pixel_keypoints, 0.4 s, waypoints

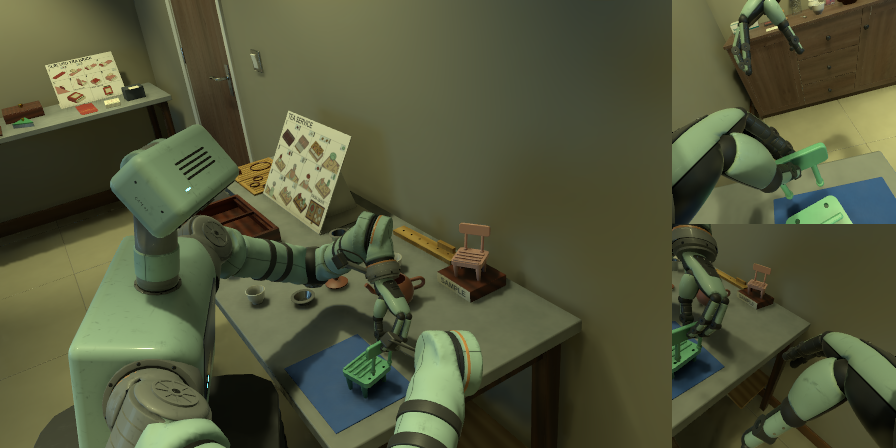R 158 236 899, -20 66 72, 71 -41 58, 81, tips 13 -9 104, 18 87 105, 3 87 105. L 85 215 1056, -25 95 16, -71 -29 64, 1, tips 11 -32 104, 18 -44 105, 6 -46 105. Base. Camera 802, -14 -88 -45

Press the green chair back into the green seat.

R631667502582758502622703502t500500500i500500500 L564584501543675500550681503t503470485i498520489m498512493 B500500500
